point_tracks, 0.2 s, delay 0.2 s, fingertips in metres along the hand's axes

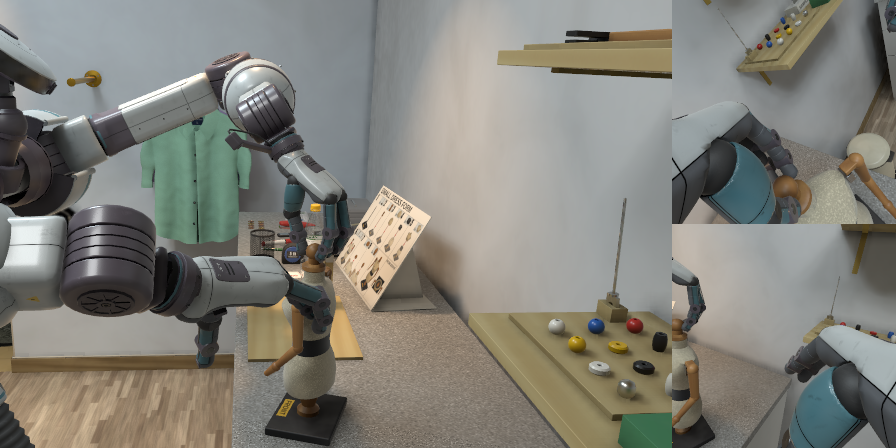R -94 137 785, 8 70 71, 92 -33 22, 119, tips 21 -14 152, 30 130 154, 6 130 155. L -38 41 1104, -4 97 26, -89 -15 43, 20, tips 23 -37 152, 34 -78 155, 8 -78 154. Base. Camera 660, 5 -97 -25
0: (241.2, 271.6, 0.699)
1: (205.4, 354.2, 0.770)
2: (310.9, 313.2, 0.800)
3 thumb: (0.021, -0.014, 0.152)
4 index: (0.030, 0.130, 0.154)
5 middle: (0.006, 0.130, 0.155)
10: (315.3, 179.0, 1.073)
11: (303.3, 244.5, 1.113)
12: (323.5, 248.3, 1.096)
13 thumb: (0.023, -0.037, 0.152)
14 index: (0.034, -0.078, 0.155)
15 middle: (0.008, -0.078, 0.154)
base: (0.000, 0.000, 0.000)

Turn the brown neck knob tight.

0: (241.8, 271.8, 0.698)
1: (206.0, 354.4, 0.769)
2: (311.6, 313.3, 0.799)
10: (315.6, 182.9, 1.075)
11: (307.2, 248.7, 1.112)
12: (319.2, 251.5, 1.100)
13 thumb: (0.024, -0.069, 0.140)
14 index: (0.031, -0.058, 0.148)
15 middle: (0.008, -0.062, 0.147)
